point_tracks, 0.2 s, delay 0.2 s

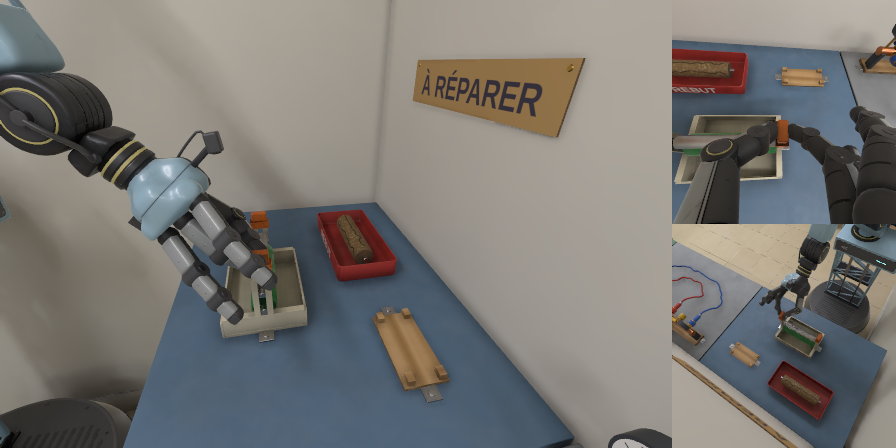R -122 43 452, 69 61 39, 15 41 -90, 7, tips 0 -18 175, 30 94 176, 0 12 177, -30 98 175. Camera 405, 2 -89 -46
0: (179.7, 200.6, 0.405)
1: (253.1, 248.0, 0.464)
2: (251.4, 257.0, 0.440)
3: (0.000, -0.018, 0.175)
4: (0.030, 0.094, 0.176)
5: (0.000, 0.012, 0.177)
6: (-0.030, 0.098, 0.175)

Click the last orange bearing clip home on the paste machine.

0: (180.6, 203.8, 0.405)
1: (253.5, 251.6, 0.462)
2: (252.4, 258.3, 0.444)
3: (0.000, 0.011, 0.160)
5: (0.000, -0.031, 0.149)
